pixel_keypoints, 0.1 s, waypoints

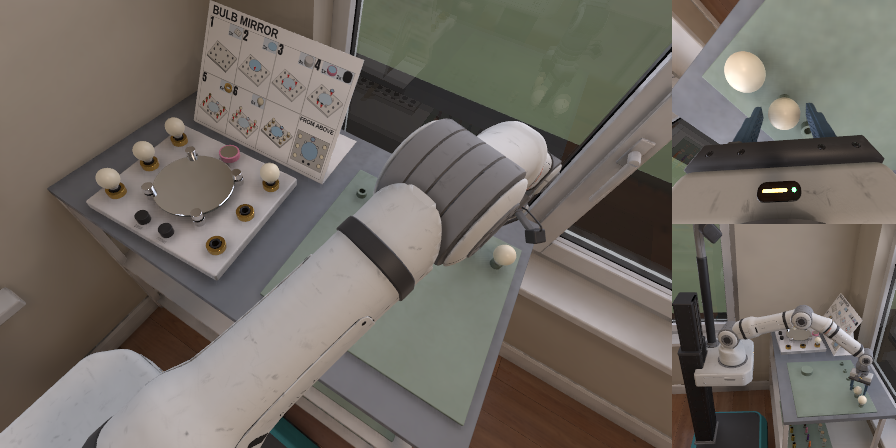R 306 32 756, -8 55 83, -91 30 -29, 62. Base. Camera 671, 8 -56 -82

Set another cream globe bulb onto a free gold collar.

R662472500643517491631524509 B500500500
